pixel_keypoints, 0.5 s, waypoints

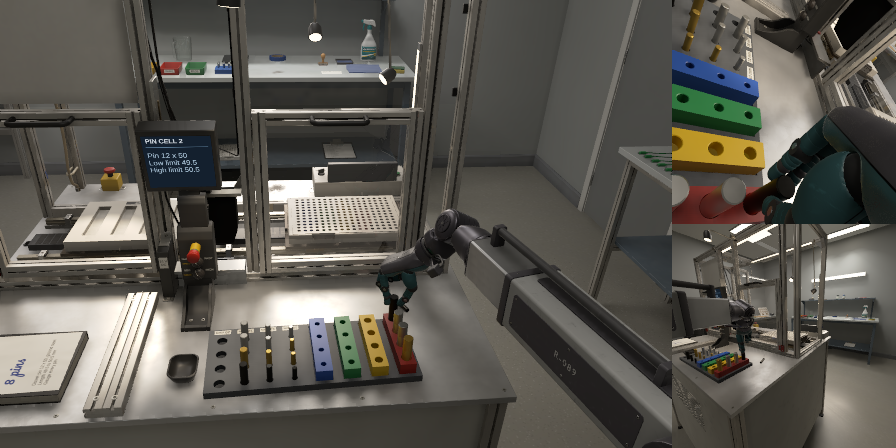R 129 167 1201, -2 87 49, -91 -22 36, 12, tips 15 33 122, 23 60 122, 6 61 123, -8 29 64, -17 31 56. Base. Camera 1718, 2 -87 -49

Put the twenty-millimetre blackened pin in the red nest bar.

R561549504561618506552614502t500512496i499495499m500493497r500500499l501500501 B500500500
